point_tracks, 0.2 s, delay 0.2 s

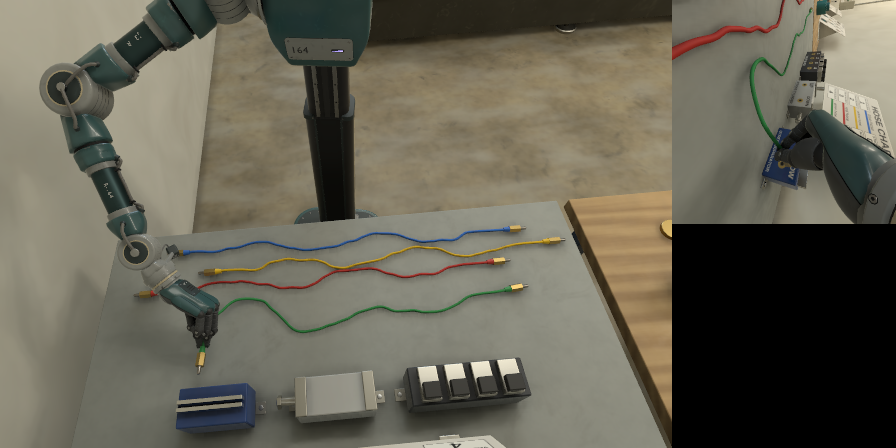R -276 243 867, 1 98 19, 100 0 -5, 0, tips 15 42 126, 16 54 126, 7 43 68, -10 41 60, -21 40 54. Base. Camera 910, -4 -53 -85
0: (197.5, 284.8, 0.845)
1: (196.9, 340.1, 0.868)
2: (206.4, 340.2, 0.867)
3: (0.015, 0.042, 0.126)
4: (0.016, 0.054, 0.126)
5: (0.007, 0.043, 0.068)
6: (-0.010, 0.041, 0.060)
7: (-0.021, 0.040, 0.054)
base: (0.000, 0.000, 0.000)

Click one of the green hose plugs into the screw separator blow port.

0: (197.7, 299.9, 0.842)
1: (201.7, 355.3, 0.865)
2: (211.3, 354.3, 0.865)
3: (0.018, 0.069, 0.115)
4: (0.021, 0.028, 0.115)
5: (0.007, 0.044, 0.064)
6: (-0.010, 0.042, 0.057)
7: (-0.021, 0.041, 0.052)
